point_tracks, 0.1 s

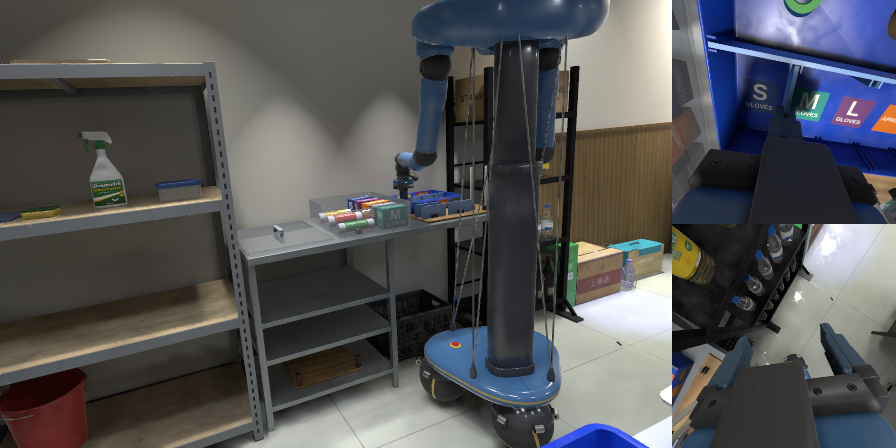R 1013 -344 1997, 25 78 57, 90 3 -44, 94. L 354 -113 2094, 7 97 22, 92 -15 37, 3. Base. Camera 1234, -7 -97 -22
0: (540.1, 131.6, 1.929)
1: (526.4, 154.1, 2.022)
2: (552.1, 153.1, 1.972)
10: (402.2, 178.3, 2.068)
11: (404.8, 201.0, 2.099)
12: (401.1, 201.6, 2.090)
base: (0.000, 0.000, 0.000)

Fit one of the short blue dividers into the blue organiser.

0: (540.1, 131.6, 1.929)
1: (526.4, 154.1, 2.022)
2: (552.2, 153.1, 1.972)
10: (402.2, 179.3, 2.069)
11: (406.7, 201.7, 2.104)
12: (399.3, 202.9, 2.087)
